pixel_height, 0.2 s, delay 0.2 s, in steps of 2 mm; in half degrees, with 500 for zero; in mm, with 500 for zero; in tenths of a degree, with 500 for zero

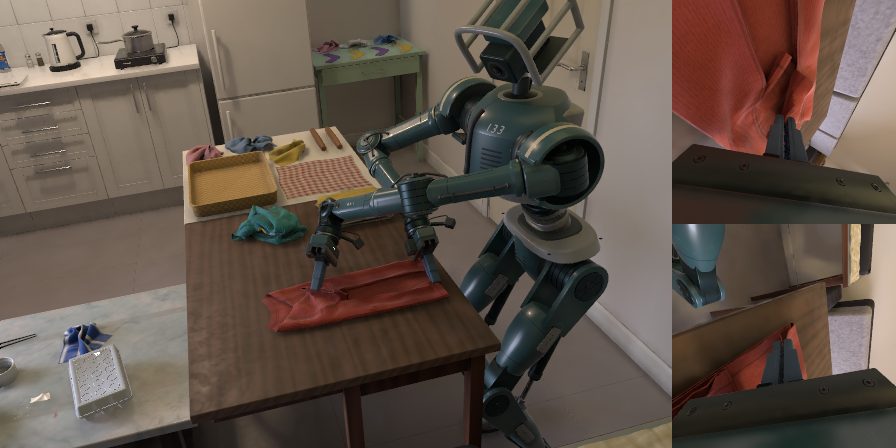R 177 848 1231, 19 62 -77, 14 -79 -60, 3. L -121 841 1224, -25 62 -75, -20 -79 -58, 4. Base. Camera 1656, -4 48 88, 100 9 0

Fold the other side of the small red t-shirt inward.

R433277404496500499501 L315285406496500501502 B500500500
